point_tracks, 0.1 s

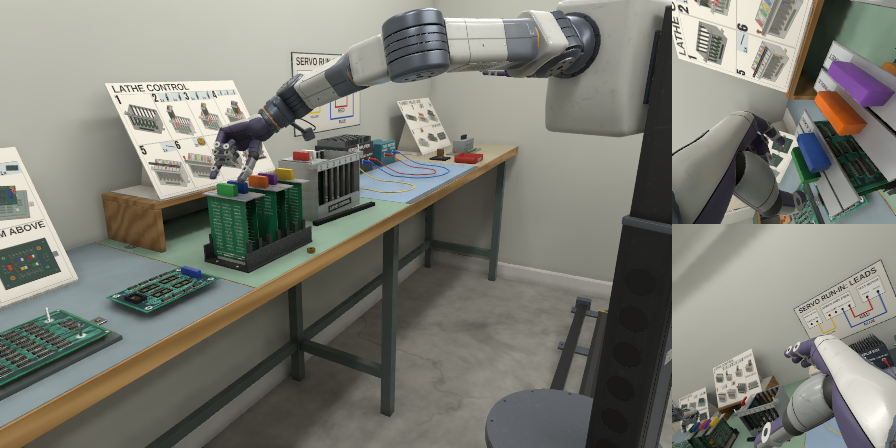R 505 -487 1498, -78 40 -48, -63 -50 60, 96, tips 15 -12 123, 21 106 124, 4 106 125, -13 107 122, -28 104 102. L -227 -102 1015, -34 89 -30, 85 15 -51, 43, tips 15 -7 124, 15 -87 125, 7 -44 74, -10 -41 66, -21 -39 59. Base. Camera 1216, -1 -96 -29
0: (520.9, 57.0, 1.556)
1: (513.7, 71.9, 1.464)
2: (482.8, 60.2, 1.533)
3: (0.015, -0.012, 0.123)
4: (0.021, 0.106, 0.124)
5: (0.004, 0.106, 0.125)
6: (-0.013, 0.107, 0.122)
7: (-0.028, 0.104, 0.102)
10: (249.5, 127.2, 1.051)
11: (238.2, 176.1, 0.999)
12: (216.2, 173.1, 1.031)
13: (0.015, -0.007, 0.124)
14: (0.015, -0.087, 0.125)
15: (0.007, -0.044, 0.074)
16: (-0.010, -0.041, 0.066)
17: (-0.021, -0.039, 0.059)
base: (0.000, 0.000, 0.000)

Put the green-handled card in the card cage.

0: (520.7, 57.1, 1.557)
1: (513.5, 72.0, 1.465)
2: (482.6, 60.4, 1.534)
10: (250.5, 137.3, 1.058)
11: (239.2, 186.4, 1.005)
12: (217.3, 183.1, 1.038)
16: (-0.010, -0.041, 0.065)
